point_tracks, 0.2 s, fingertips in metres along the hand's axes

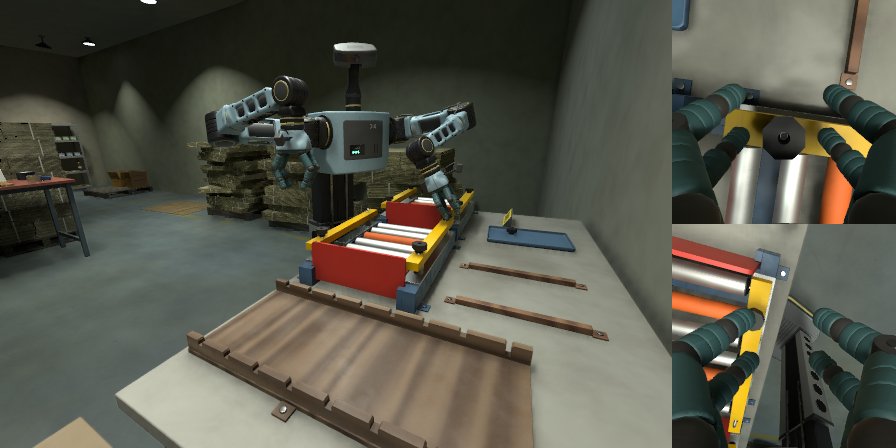R -104 -106 788, 3 96 28, -96 -5 26, 39, tips 19 -28 131, 19 28 131, -19 28 131, -19 -28 131. L 373 -43 972, 48 88 6, -38 26 -89, 54, tips 19 35 131, 19 -35 131, -19 -35 131, -19 35 131. Base. Camera 379, -3 -96 -28
0: (292.1, 134.8, 0.754)
1: (305.9, 182.8, 0.780)
2: (284.8, 182.5, 0.796)
3 thumb: (0.019, -0.028, 0.131)
4 index: (0.019, 0.028, 0.131)
5 middle: (-0.019, 0.028, 0.131)
6 ring: (-0.019, -0.028, 0.131)
10: (433.5, 176.6, 0.965)
11: (450.0, 212.2, 0.940)
12: (451.0, 207.0, 1.005)
13 thumb: (0.019, 0.035, 0.131)
14 index: (0.019, -0.035, 0.131)
15 middle: (-0.019, -0.035, 0.131)
16 ring: (-0.019, 0.035, 0.131)
base: (0.000, 0.000, 0.000)

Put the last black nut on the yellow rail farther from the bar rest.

10: (433.9, 172.6, 0.963)
11: (450.5, 208.2, 0.938)
12: (451.4, 203.4, 1.001)
13 thumb: (0.019, 0.033, 0.131)
14 index: (0.019, -0.033, 0.131)
15 middle: (-0.019, -0.033, 0.131)
16 ring: (-0.019, 0.033, 0.131)
